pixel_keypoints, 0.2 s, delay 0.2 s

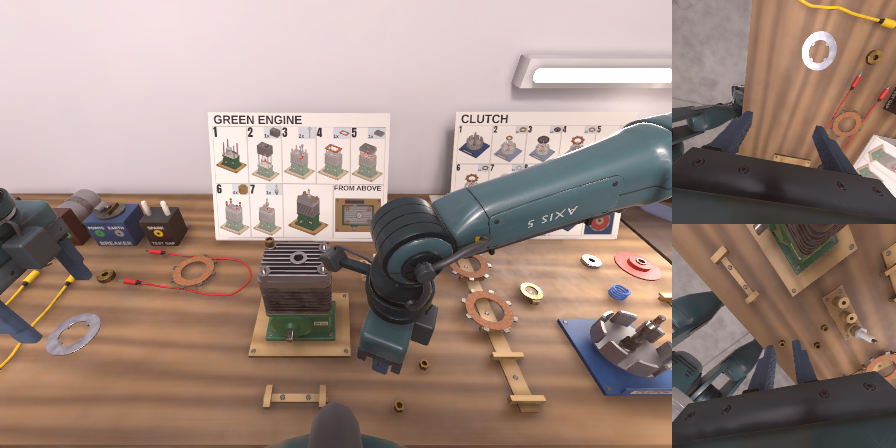R 65 174 400, 0 77 64, 39 -59 71, 24. L -362 99 383, 0 77 64, 1 -64 77, 84. Base. Head 0 40. Camera 507, 0 -77 -64

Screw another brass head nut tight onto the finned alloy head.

R578680562565769549561720551 L152508500 B500500500 E499500
